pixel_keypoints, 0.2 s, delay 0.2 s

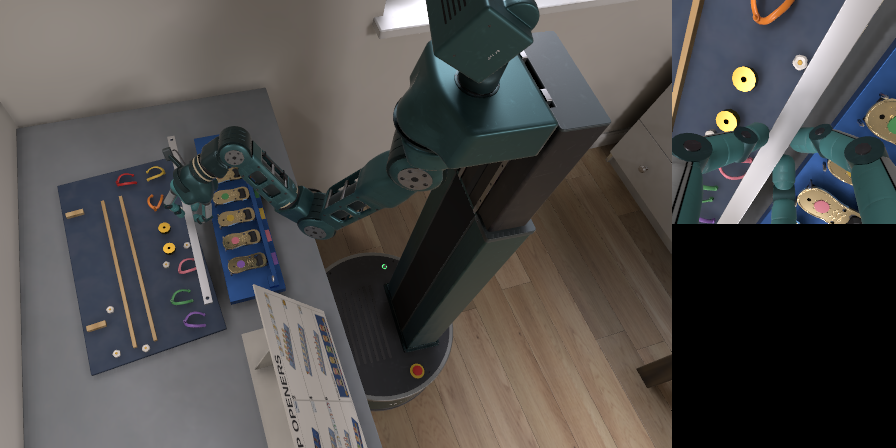R -335 -28 1189, -29 52 81, 91 -10 39, 18, tips 0 -22 153, 12 7 151, -14 8 151. Base. Camera 1135, 9 -49 -87

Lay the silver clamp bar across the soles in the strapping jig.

R403413529392459530402458524t500517492i497489496m503490497 B500500500
